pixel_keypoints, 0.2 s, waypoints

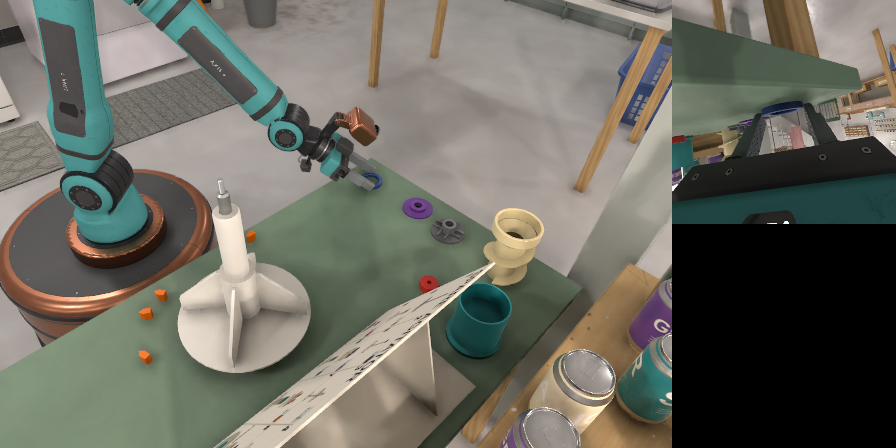R 79 -113 1138, 82 46 33, 10 -69 72, 54. Base. Camera 724, 2 -72 -69

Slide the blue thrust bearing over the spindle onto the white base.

R491384493531436496533410492 B500500500
